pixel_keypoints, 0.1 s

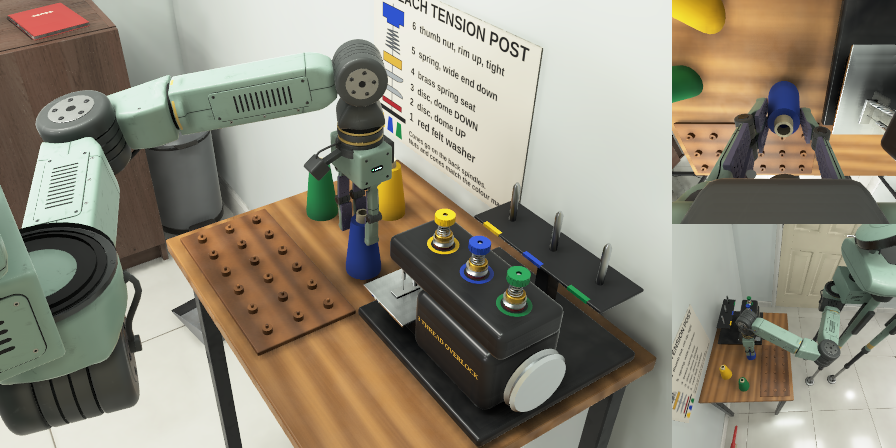R 39 0 1057, 4 80 60, 50 50 -70, 40. Base. Camera 715, -3 -80 -59

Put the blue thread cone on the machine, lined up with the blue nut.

R525375485517467484535493488 B500500500
